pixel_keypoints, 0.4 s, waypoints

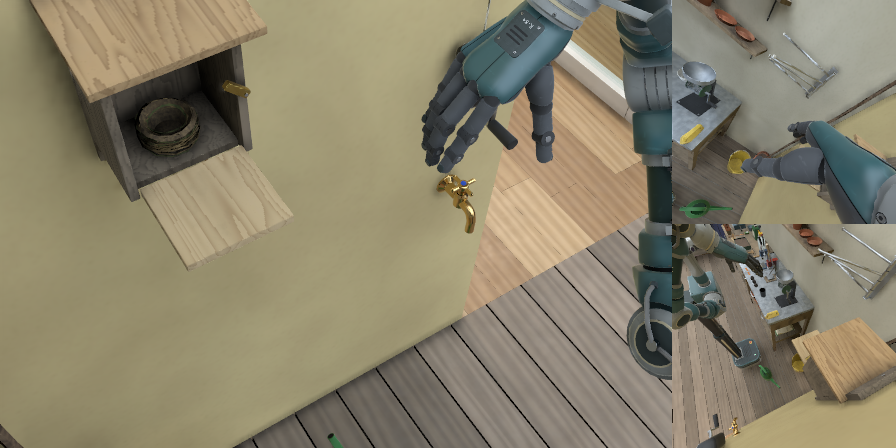R 169 -93 870, 0 61 80, -85 42 -32, 83, tips 62 23 120, 23 120 117, 4 121 123, -13 115 119, -29 105 102. Camera 2320, 0 -60 -80

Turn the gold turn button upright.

R679234500676353490641379510t497578456i504520483m501528482r495527481l490514489
